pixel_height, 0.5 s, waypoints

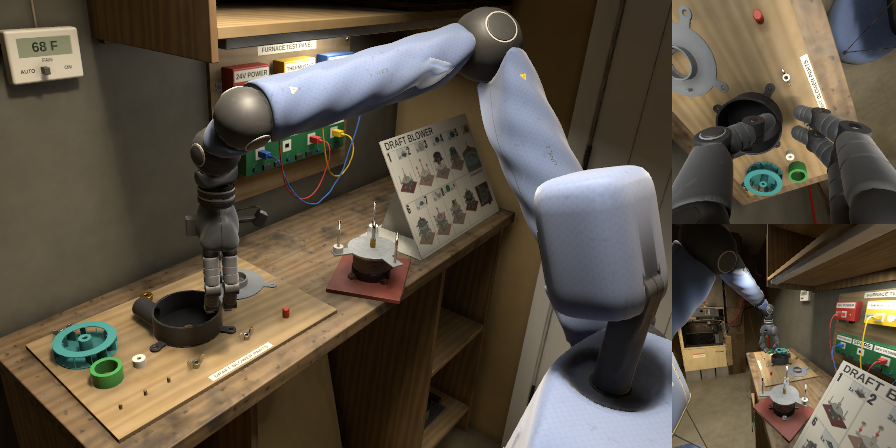R -187 541 853, -4 100 1, 32 2 -95, 22, tips 0 -23 176, 15 21 178, -15 21 178. Base. Camera 654, 2 42 91, 100 -4 0

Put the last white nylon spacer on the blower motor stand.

R134331077500468496501t500501500i500499500m500500500 B500500500
